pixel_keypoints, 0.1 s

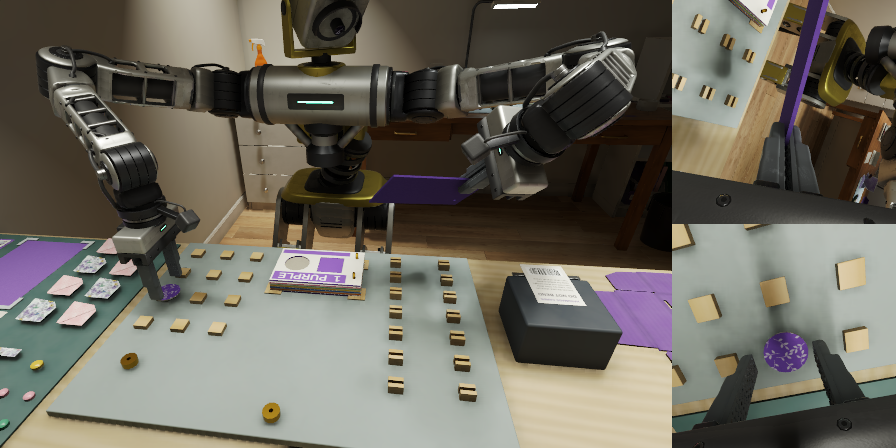R -293 97 658, 3 87 50, -13 50 -86, 53. L 199 -61 580, -26 31 91, -8 -95 30, 2. Base. Camera 445, -2 -87 -49

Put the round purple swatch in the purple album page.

R310497504339568504318608504 L685380499628431498631447500 B500500500
